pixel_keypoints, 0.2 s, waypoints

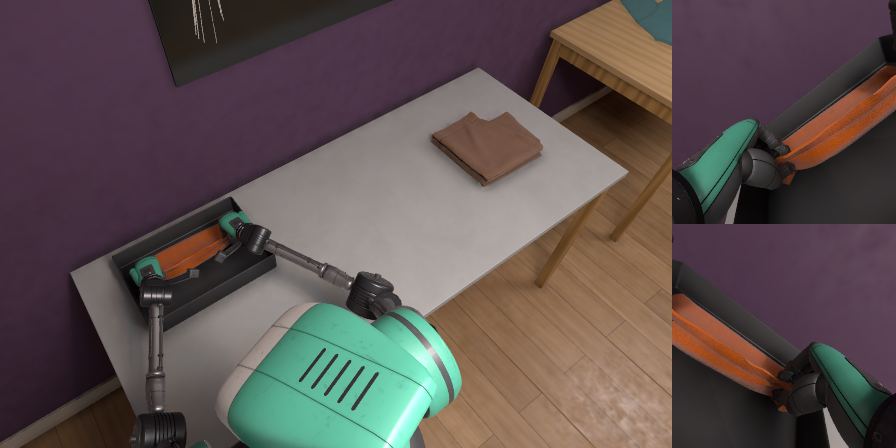R -319 37 1493, -23 37 90, -58 -79 18, 2, tips 15 34 125, 22 52 126, 3 50 127, -13 48 121, -28 49 110. L -503 146 1418, -15 34 93, 50 84 -22, 1, tips 17 -37 124, 22 -55 127, 1 -53 127, -13 -47 122, -27 -49 109. Base. Camera 1279, 0 -60 -80

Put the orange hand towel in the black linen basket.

R396500503397526502394522501t506545475i495471485m503485491r500499500l500500500 L317565502326585502324580501t504456475i496529485m505515492r500499499 B500500500
